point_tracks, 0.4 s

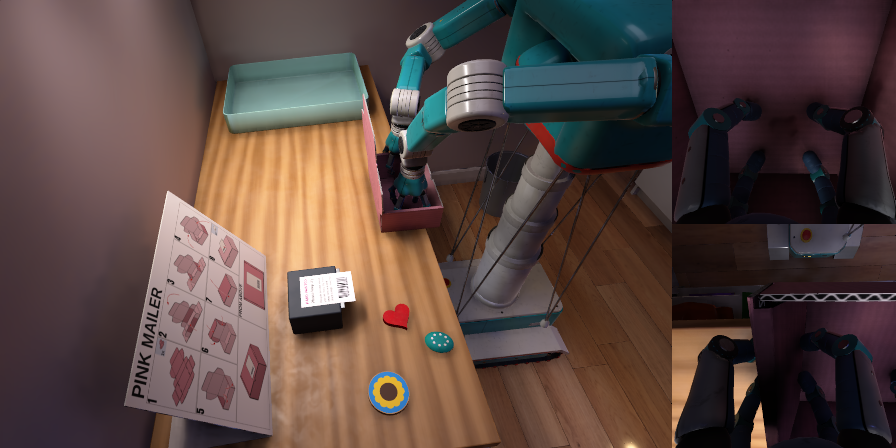R 186 -172 1164, 4 65 76, -65 60 -47, 39, tips 0 -24 121, 28 0 122, 0 28 122, -23 0 121. L 197 -46 1070, 5 66 75, 64 -60 49, 61, tips 0 37 123, 37 0 123, 0 -37 123, -37 0 123. Base. Camera 795, -6 -66 -75
0: (400.8, 132.2, 1.072)
1: (403.0, 160.2, 1.178)
2: (391.7, 170.6, 1.150)
3: (0.000, -0.024, 0.121)
4: (0.028, 0.000, 0.122)
5: (0.000, 0.028, 0.122)
6: (-0.023, 0.000, 0.121)
10: (410.9, 173.0, 0.980)
11: (414.6, 198.0, 1.089)
12: (398.5, 214.8, 1.050)
13: (0.000, 0.037, 0.123)
14: (0.037, 0.000, 0.123)
15: (0.000, -0.037, 0.123)
16: (-0.037, 0.000, 0.123)
base: (0.000, 0.000, 0.000)

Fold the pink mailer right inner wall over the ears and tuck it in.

0: (400.0, 131.7, 1.076)
1: (400.8, 161.4, 1.177)
2: (393.0, 168.5, 1.158)
3: (0.000, -0.012, 0.117)
4: (0.012, -0.001, 0.116)
5: (-0.001, 0.011, 0.115)
6: (-0.006, -0.001, 0.114)
10: (410.8, 177.1, 0.988)
11: (414.7, 201.6, 1.097)
12: (398.8, 218.4, 1.058)
13: (0.000, 0.038, 0.123)
14: (0.046, 0.000, 0.126)
15: (0.000, -0.036, 0.123)
16: (-0.037, 0.000, 0.124)
